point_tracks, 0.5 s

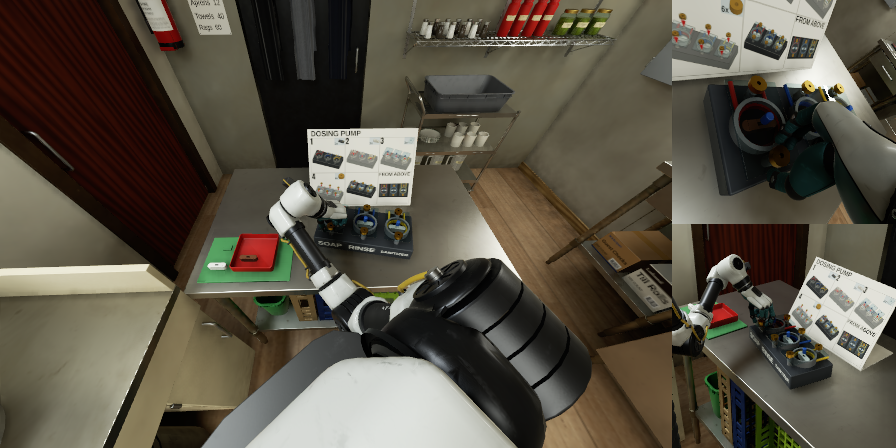R -17 5 750, -2 64 77, 80 -46 40, 32, tips 15 24 124, 23 70 126, 6 71 125, -10 41 66, -21 39 60. Base. Head -40 50. Camera 683, 0 -64 -77
0: (329.8, 198.5, 0.658)
1: (323.6, 228.1, 0.740)
2: (336.0, 221.0, 0.760)
3: (0.015, 0.024, 0.124)
4: (0.023, 0.070, 0.126)
5: (0.006, 0.071, 0.125)
6: (-0.010, 0.041, 0.066)
7: (-0.021, 0.039, 0.060)
base: (0.000, 0.000, 0.000)
head: (-0.698, 0.872)

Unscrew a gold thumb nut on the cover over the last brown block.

0: (329.5, 198.0, 0.656)
1: (323.4, 227.3, 0.740)
2: (336.7, 221.0, 0.757)
